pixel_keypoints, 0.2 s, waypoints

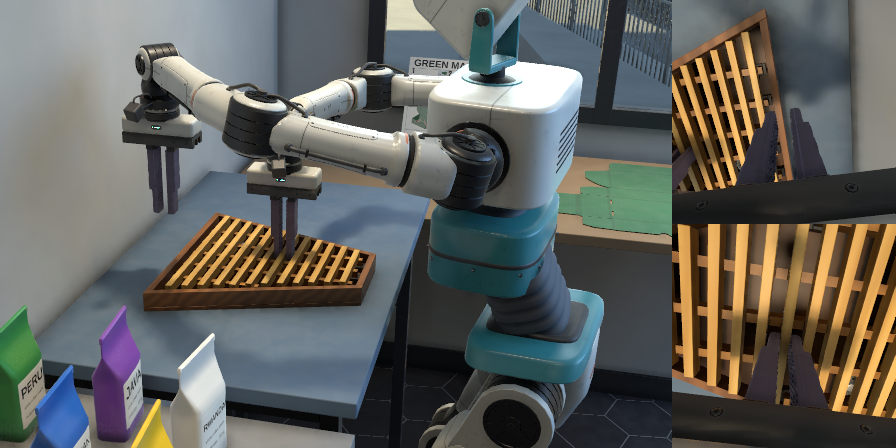R -97 52 1744, -2 92 39, -98 -10 19, 12. L -304 -33 1669, -2 92 39, -98 -10 19, 16. Base. Camera 1617, 2 -92 -39

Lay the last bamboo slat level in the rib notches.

R448451500459542499437538501 L327375500 B500500500
